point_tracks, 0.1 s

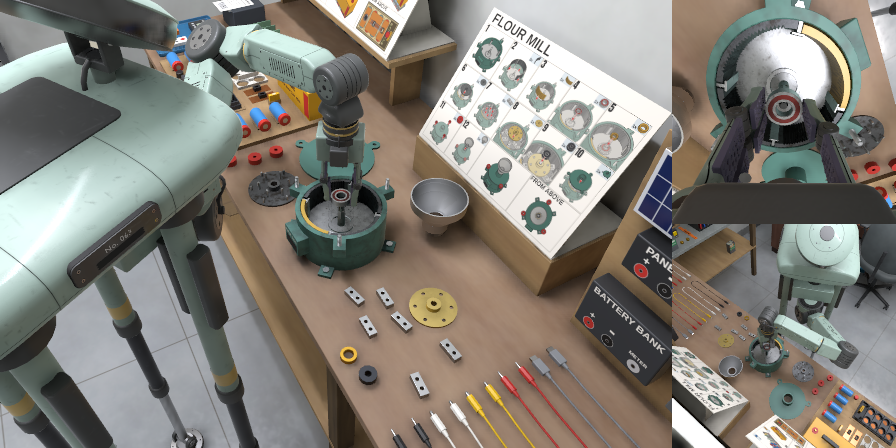R 10 -63 1069, 1 69 72, -100 -6 7, 38. Base. Camera 1651, 0 -70 -71
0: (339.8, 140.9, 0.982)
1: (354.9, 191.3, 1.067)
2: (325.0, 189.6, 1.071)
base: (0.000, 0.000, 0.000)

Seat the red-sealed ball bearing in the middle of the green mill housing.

0: (339.8, 147.1, 0.992)
1: (345.0, 196.0, 1.078)
2: (334.8, 195.4, 1.079)
